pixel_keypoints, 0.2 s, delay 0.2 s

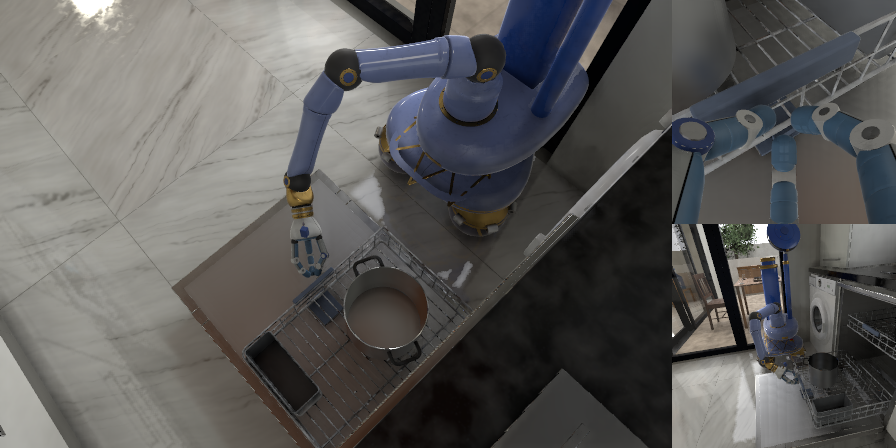R -65 129 1364, 16 99 5, -87 11 47, 13, tips 0 -15 147, 12 7 146, -13 7 146. Camera 1574, -5 -42 -91

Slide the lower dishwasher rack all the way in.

R477518490492582489478584492t500500500i500500500m500500500
